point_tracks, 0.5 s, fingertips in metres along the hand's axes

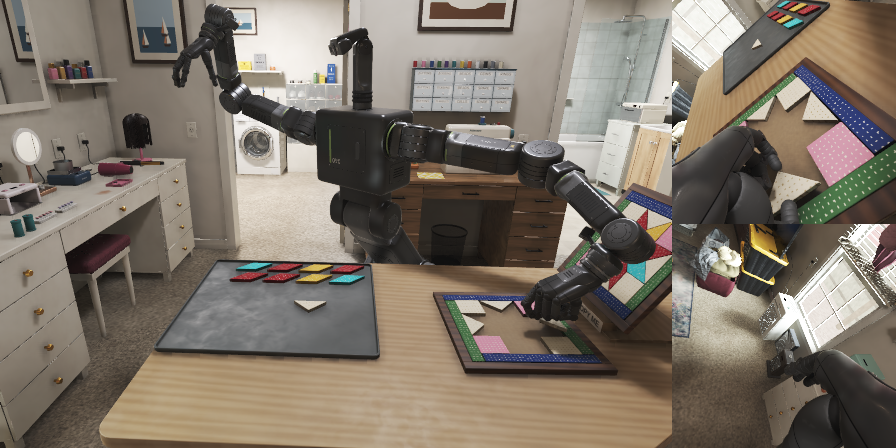R -433 -445 1295, -1 94 35, -67 25 -69, 96, tips 15 -12 123, 21 106 124, 4 106 125, -13 107 122, -28 104 102. L 448 206 867, -1 93 36, 100 3 -4, 20, tips 16 -22 106, 17 -71 108, 6 -43 70, -10 -41 63, -21 -39 56. Base. Camera 514, 1 -94 -35
0: (193.5, 40.4, 1.253)
1: (213.8, 81.7, 1.335)
2: (180.4, 82.2, 1.254)
3 thumb: (0.015, -0.012, 0.123)
4 index: (0.021, 0.106, 0.124)
5 middle: (0.004, 0.106, 0.125)
6 ring: (-0.013, 0.107, 0.122)
7 little: (-0.028, 0.104, 0.102)
10: (558.9, 270.0, 0.824)
11: (556.7, 320.8, 0.867)
12: (537.4, 320.2, 0.868)
13 thumb: (0.016, -0.022, 0.106)
14 index: (0.017, -0.071, 0.108)
15 middle: (0.006, -0.043, 0.070)
16 ring: (-0.010, -0.041, 0.063)
17 little: (-0.021, -0.039, 0.056)
base: (0.000, 0.000, 0.000)

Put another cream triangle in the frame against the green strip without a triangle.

0: (193.4, 40.4, 1.253)
1: (213.7, 81.7, 1.335)
2: (180.3, 82.2, 1.254)
10: (558.1, 276.0, 0.825)
11: (554.9, 325.6, 0.870)
12: (536.7, 324.9, 0.872)
13 thumb: (0.016, -0.023, 0.106)
14 index: (0.017, -0.068, 0.107)
17 little: (-0.021, -0.039, 0.057)
